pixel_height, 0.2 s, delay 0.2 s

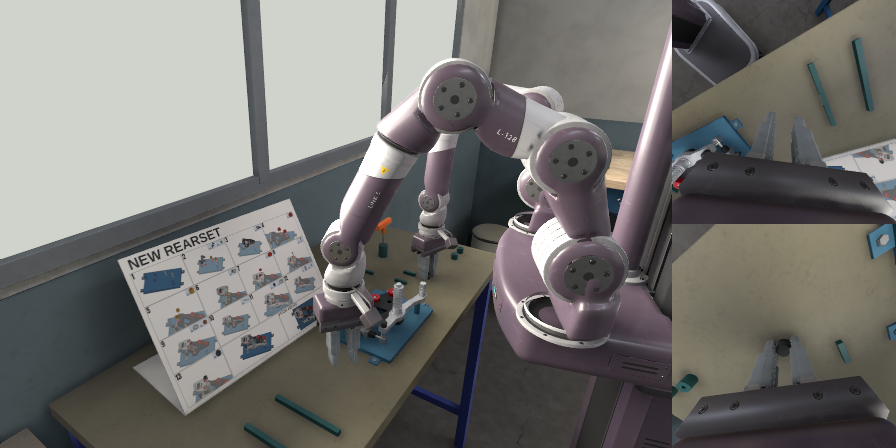R 259 608 1074, 0 100 0, -81 0 -59, 21. L 14 522 626, 0 100 0, -95 0 -31, 25. Base. Camera 623, 0 39 92, 100 0 0

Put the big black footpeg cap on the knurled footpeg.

R427253076500500500479 L342353101 B500500500
